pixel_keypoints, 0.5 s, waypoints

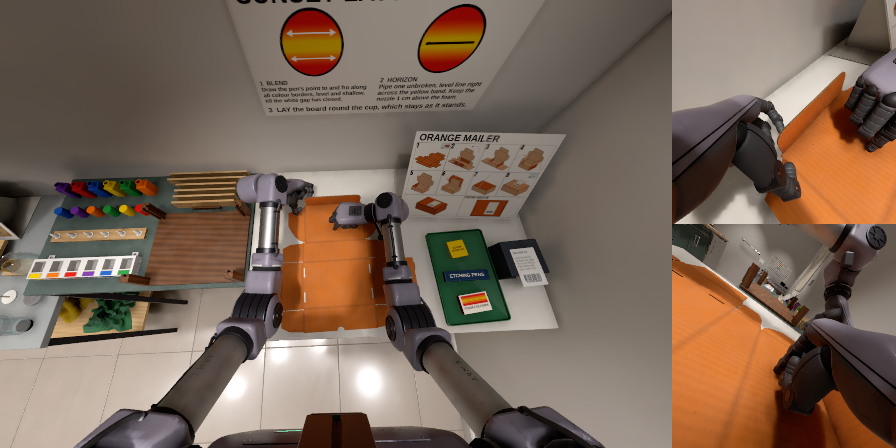R 2 10 819, -39 31 87, -92 -20 -34, 0, tips 21 44 80, 21 51 126, 5 43 74, -11 40 66, -27 37 59. L -107 -71 816, 30 55 78, -39 82 -43, 28, tips 16 -15 108, 23 -74 109, 5 -44 74, -11 -40 66, -27 -38 60. Base. Camera 779, 0 -36 -93

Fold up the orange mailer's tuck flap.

R513491516501508515496506515t500500500i500503501m500500500r500500500l500500500 L453434500465480497472460503t500500500i500496501r500500499l500500500 B500500500
